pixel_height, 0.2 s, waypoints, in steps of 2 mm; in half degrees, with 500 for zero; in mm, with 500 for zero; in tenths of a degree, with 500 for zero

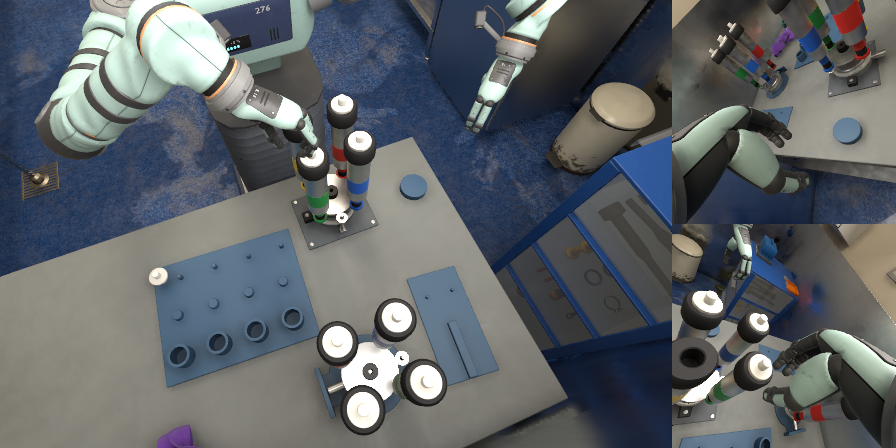R -77 445 337, 3 100 2, 97 -3 -26, 24, tips 12 22 105, 20 57 105, 5 60 105. L 265 576 499, 0 100 0, 42 0 91, 43, tips 13 -11 104, 20 -67 105, 5 -67 105. Base. Camera 1578, -2 91 42, 100 2 0

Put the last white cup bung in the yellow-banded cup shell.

R260159559500500500506t500496500i499503500m500501501 L476115501500500500501t500500500i500500500m500500500 B500500500
